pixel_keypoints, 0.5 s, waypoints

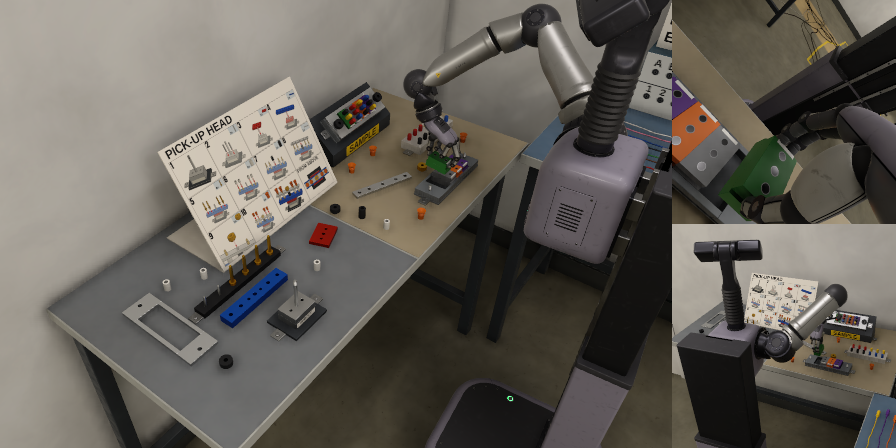R 265 -168 1551, -8 71 70, 79 47 -39, 47, tips 13 9 105, 20 69 105, 6 68 105, -8 36 47. Base. Camera 1833, 0 -76 -65

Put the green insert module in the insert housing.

R612355510594406508611419512t501522496i499489499m500487497r500500500 B500500500
